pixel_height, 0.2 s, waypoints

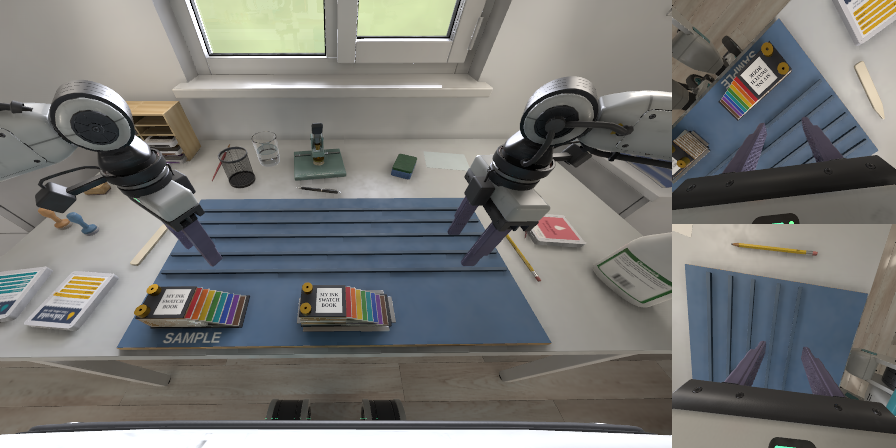R 256 368 269, 0 100 0, 1 0 -100, 66. L -268 368 256, 1 100 0, -85 1 53, 66. Base. Head 0 49. Camera 456, 0 75 66, 100 0 0

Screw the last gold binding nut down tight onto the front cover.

R461243087 L195246088501499501500 B500500500
